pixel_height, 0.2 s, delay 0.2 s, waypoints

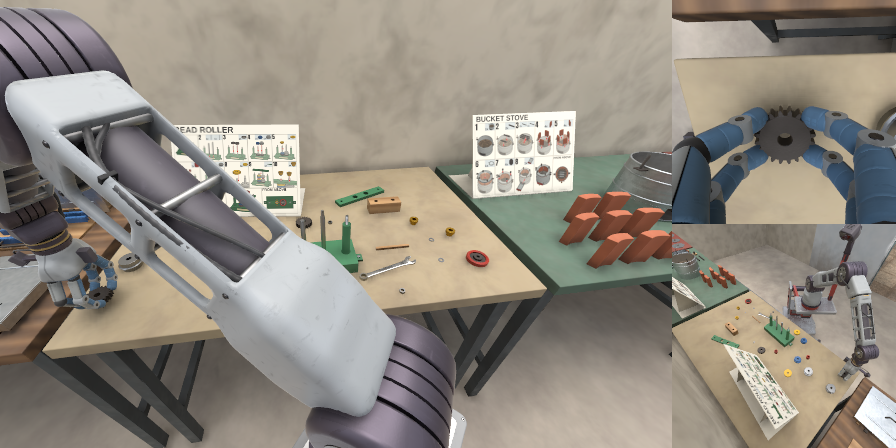R -546 493 387, 0 100 0, -14 0 99, 28, tips 19 -21 146, 18 23 146, -18 24 146, -18 -22 146. Head -55 37. Camera 530, 0 60 80, 100 0 0

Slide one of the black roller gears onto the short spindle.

R133269087499500499485t500522490i500469486m500468486r500531486 E501500
